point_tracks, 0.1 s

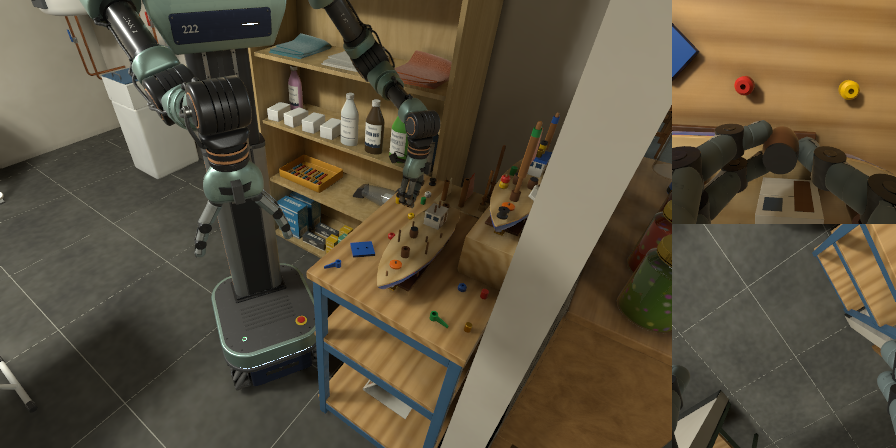R -158 24 669, 0 79 62, 92 -24 30, 126, tips 0 -75 146, 12 74 147, -12 74 147. L 223 -72 1157, -1 80 59, 61 -46 64, 14, tips 0 16 145, 12 -16 147, -12 -14 147. Base. Camera 785, 0 -79 -62
0: (231.9, 177.1, 0.595)
1: (199.7, 247.8, 0.647)
2: (284.1, 226.7, 0.691)
3: (0.000, -0.075, 0.146)
4: (0.012, 0.074, 0.147)
5: (-0.012, 0.074, 0.147)
10: (415.5, 162.6, 1.086)
11: (412.7, 196.3, 1.168)
12: (407.1, 201.1, 1.146)
13: (0.000, 0.016, 0.145)
14: (0.012, -0.016, 0.147)
15: (-0.012, -0.014, 0.147)
base: (0.000, 0.000, 0.000)

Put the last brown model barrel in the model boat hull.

0: (232.0, 177.2, 0.595)
1: (199.8, 247.8, 0.647)
2: (284.2, 226.8, 0.691)
10: (421.5, 166.6, 1.035)
11: (417.2, 202.7, 1.113)
12: (413.0, 205.4, 1.101)
13: (0.000, 0.001, 0.138)
14: (0.012, -0.004, 0.142)
15: (-0.012, -0.001, 0.142)
